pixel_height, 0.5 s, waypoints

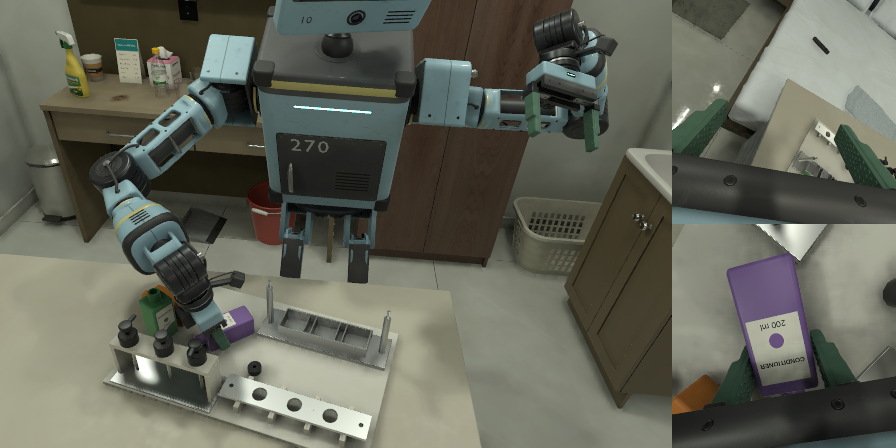R -200 777 673, 21 97 15, 56 1 -83, 53. L 409 326 745, -5 61 -79, -96 -24 -13, 110. Base. Camera 807, 4 58 81, 100 -6 0

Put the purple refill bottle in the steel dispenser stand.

R217329042499499500490 L563135482 B500500500
